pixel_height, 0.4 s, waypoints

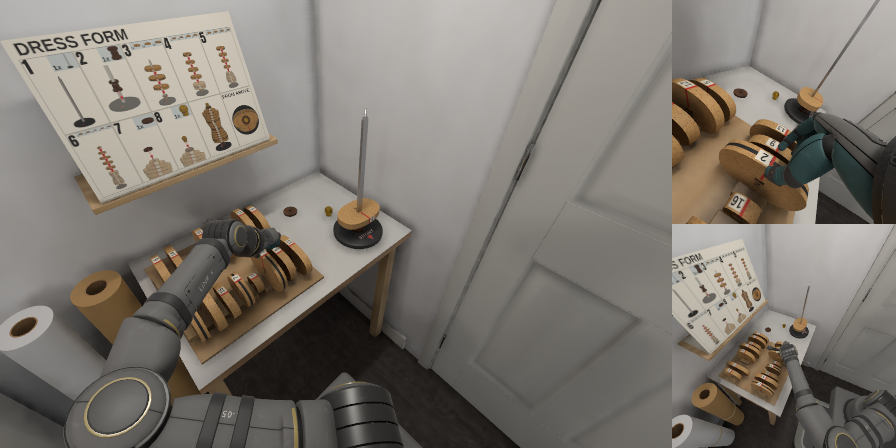R -179 586 547, -23 94 25, 74 0 68, 16, tips 13 20 104, 13 59 106, 5 36 62. Base. Camera 716, 0 67 74, 100 0 0

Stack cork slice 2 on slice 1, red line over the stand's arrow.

R265255109500500500493t500504500i500493499m500500499 B500500500
